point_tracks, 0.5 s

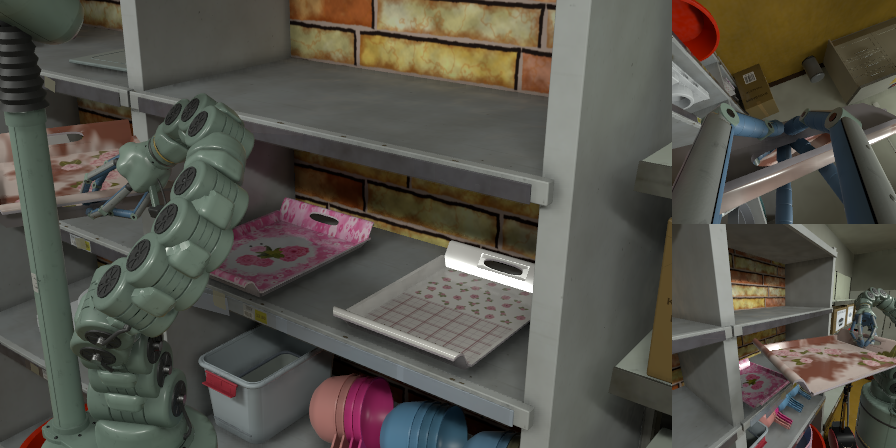R -431 -31 1532, -71 42 56, -60 -78 -17, 2, tips 0 -10 191, 9 -3 191, 4 6 192, -2 3 190, -5 -2 192. Camera 2009, -1 -93 -37
0: (131.7, 174.7, 1.464)
1: (96.7, 210.1, 1.534)
2: (88.8, 200.6, 1.530)
3: (0.000, -0.010, 0.191)
4: (0.009, -0.003, 0.191)
5: (0.004, 0.006, 0.192)
6: (-0.002, 0.003, 0.190)
7: (-0.005, -0.002, 0.192)

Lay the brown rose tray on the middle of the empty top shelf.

0: (128.9, 143.9, 1.440)
1: (100.1, 187.1, 1.517)
2: (77.0, 158.0, 1.503)
3: (0.001, 0.017, 0.178)
4: (-0.030, 0.010, 0.168)
5: (-0.014, -0.029, 0.170)
6: (0.021, -0.028, 0.166)
7: (0.038, 0.007, 0.164)
